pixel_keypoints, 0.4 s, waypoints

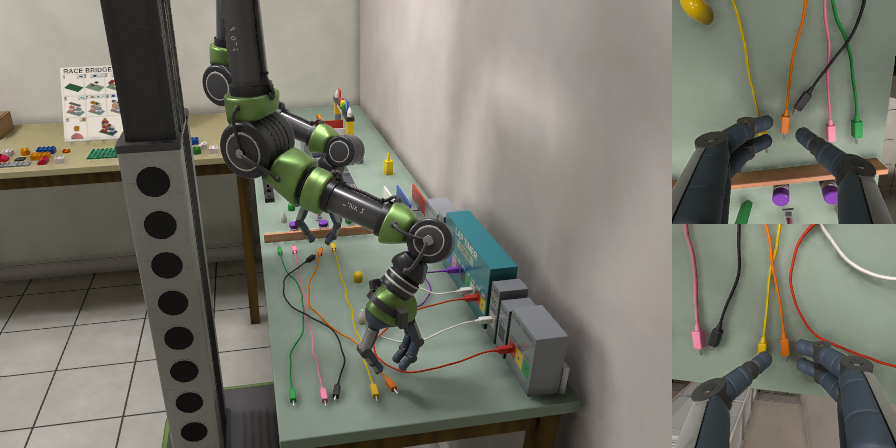R 94 242 1036, 2 90 44, 92 -18 34, 25, tips 0 -22 146, 12 20 147, -12 21 146. L -40 32 1471, 4 90 43, -99 -1 10, 24, tips 0 21 146, 12 -20 147, -12 -20 146. Base. Camera 1508, -2 -90 -44

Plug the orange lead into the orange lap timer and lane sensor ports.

R555624503543714504563705502t500500500i500500500m500499500 L482455501474520502492521502t500500500i500500500m500500500 B500500500
